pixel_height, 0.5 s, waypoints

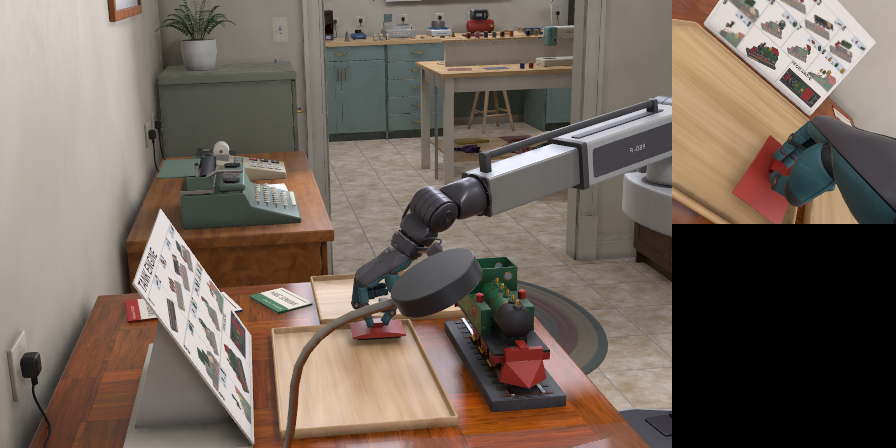R 57 615 1565, 0 100 0, -100 0 -9, 13, tips 16 33 122, 24 62 122, 6 61 123, -8 29 72, -16 31 63. Base. Camera 659, -1 26 96, 100 3 0

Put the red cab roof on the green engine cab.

R376309062500500500487t501515495i499494498m500491496r500498494l500499495 B500500500
